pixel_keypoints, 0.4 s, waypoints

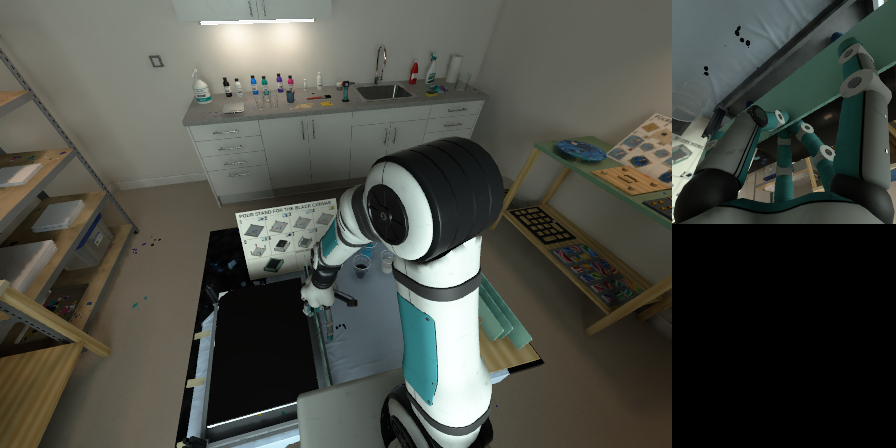R -63 262 792, -17 73 66, -96 1 -26, 1, tips 0 -5 144, 89 -29 145, 5 8 147, -6 9 148, -89 -29 145. Base. Camera 961, 0 -72 -70

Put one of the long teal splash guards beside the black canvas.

R484593510484626509474628505t500522482i500500500m484477480r513484487l500500500 B500500500
